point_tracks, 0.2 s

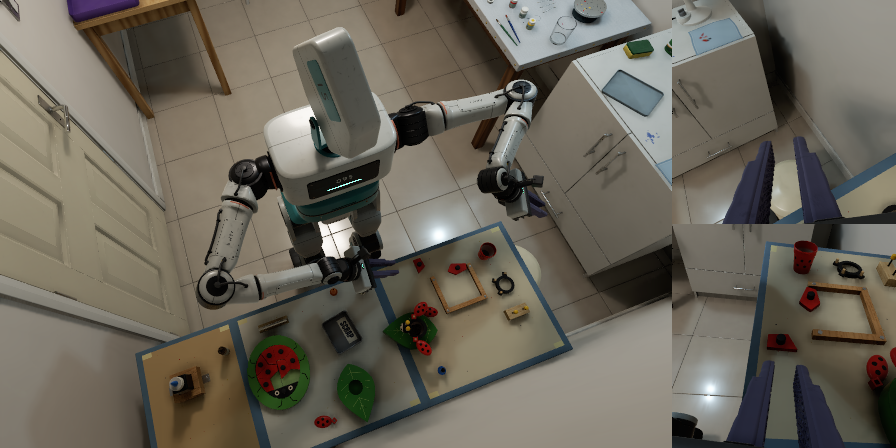R 175 137 1293, 76 5 65, 27 89 -37, 21. L 591 -43 1200, 76 26 60, -2 92 -38, 21. Base. Camera 1339, -3 -38 -92
0: (363.9, 268.0, 1.215)
1: (389.2, 261.1, 1.301)
2: (393.4, 273.2, 1.286)
10: (518.9, 195.8, 1.128)
11: (540.7, 214.7, 1.192)
12: (538.2, 201.8, 1.208)
base: (0.000, 0.000, 0.000)

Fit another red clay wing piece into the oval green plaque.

0: (369.6, 264.2, 1.218)
1: (394.7, 257.4, 1.303)
2: (398.9, 269.4, 1.288)
10: (518.9, 195.7, 1.128)
11: (540.7, 214.7, 1.192)
12: (538.2, 201.8, 1.208)
